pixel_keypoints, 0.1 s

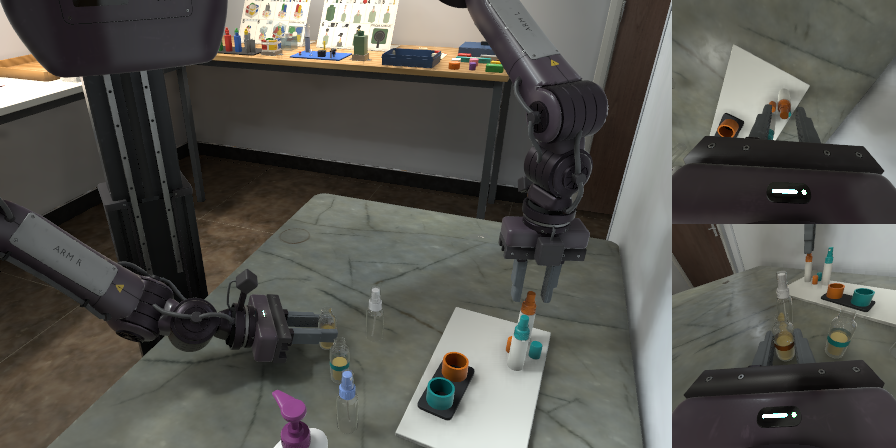R -16 167 823, 93 9 35, 27 46 -85, 27. L 301 105 789, 2 88 48, 100 2 -8, 34. Base. Camera 573, -1 -88 -47

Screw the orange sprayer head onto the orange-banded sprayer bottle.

R416652500487643495492665505 L705516511709616510674614510 B500500500
